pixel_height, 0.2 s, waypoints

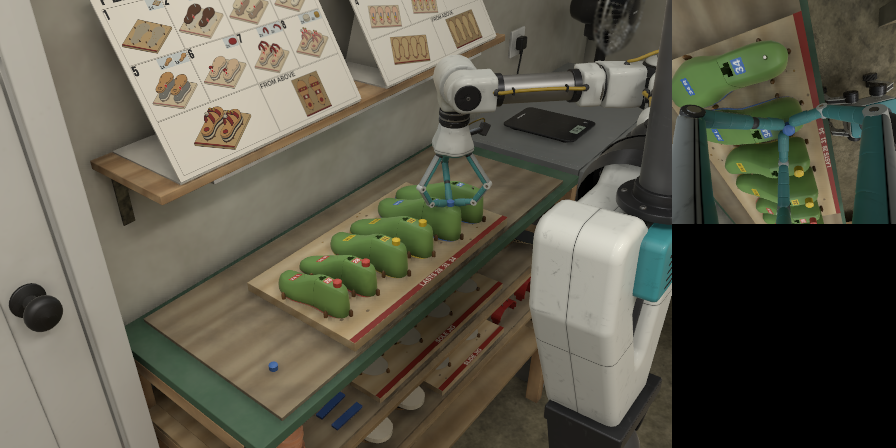R 205 702 1163, 0 100 0, 2 0 -100, 10, tips 0 -6 167, 13 7 167, -12 6 167. Base. Camera 785, -3 53 85, 100 5 0

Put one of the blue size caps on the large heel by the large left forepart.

R448211083500500500490t500501499i496499498m505500498 B500500500
